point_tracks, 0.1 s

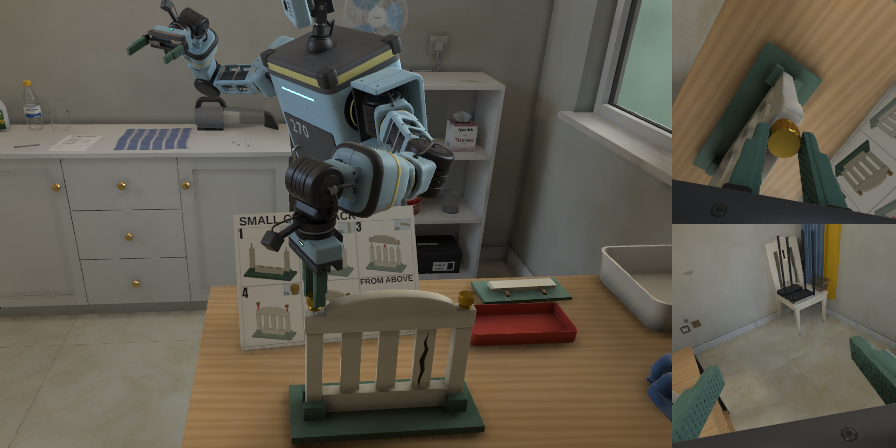R -502 -456 1542, -40 63 -66, -91 -27 30, 110. L -37 121 983, -2 90 44, -46 -40 79, 27. Base. Camera 812, 3 -90 -43
0: (174.4, 35.0, 1.622)
1: (168.0, 57.9, 1.523)
2: (128.5, 49.0, 1.562)
10: (313.7, 231.4, 0.931)
11: (307.9, 287.3, 1.002)
12: (319.7, 300.7, 0.965)
base: (0.000, 0.000, 0.000)

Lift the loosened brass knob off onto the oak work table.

0: (174.4, 35.0, 1.622)
1: (168.0, 57.8, 1.523)
2: (128.5, 49.0, 1.562)
10: (314.2, 227.8, 0.930)
11: (309.9, 285.3, 0.997)
12: (318.7, 295.7, 0.968)
